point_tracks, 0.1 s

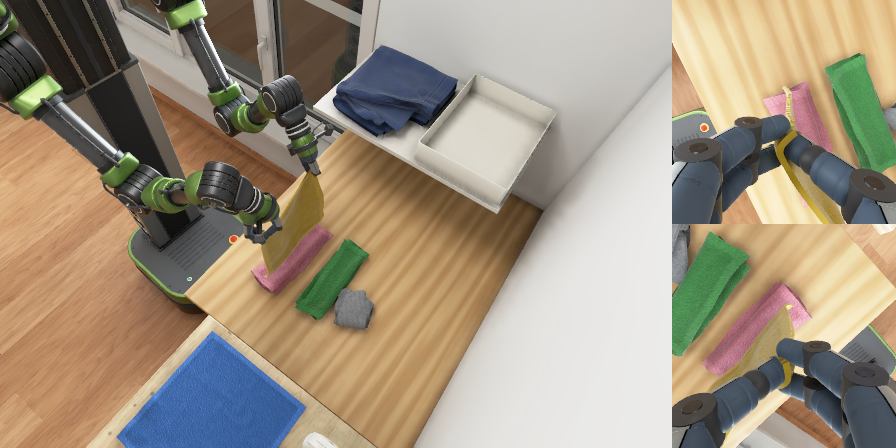R -180 29 1055, -6 52 85, -98 13 -15, 0, tips 0 -4 144, 12 4 147, -12 1 145. L -63 -149 1169, 14 44 89, 44 78 -45, 0, tips 0 6 146, 12 -5 146, -12 -6 147. Base. Camera 1241, 5 -52 -85
0: (257.8, 207.7, 0.953)
1: (266.3, 234.0, 1.057)
2: (258.2, 235.1, 1.054)
3: (0.000, -0.004, 0.144)
4: (0.012, 0.004, 0.147)
5: (-0.012, 0.001, 0.145)
10: (302.7, 141.9, 1.062)
11: (313.4, 171.1, 1.164)
12: (310.4, 165.8, 1.173)
13: (0.000, 0.006, 0.146)
14: (0.012, -0.005, 0.146)
15: (-0.012, -0.006, 0.147)
base: (0.000, 0.000, 0.000)

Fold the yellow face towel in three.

0: (261.9, 210.7, 0.949)
1: (270.1, 236.8, 1.053)
2: (262.0, 237.9, 1.050)
3: (0.000, 0.023, 0.126)
4: (0.012, -0.022, 0.132)
5: (-0.012, -0.019, 0.133)
10: (306.8, 144.4, 1.058)
11: (317.3, 173.5, 1.160)
12: (314.2, 168.2, 1.169)
13: (0.000, -0.026, 0.125)
14: (0.012, 0.019, 0.132)
15: (-0.012, 0.019, 0.132)
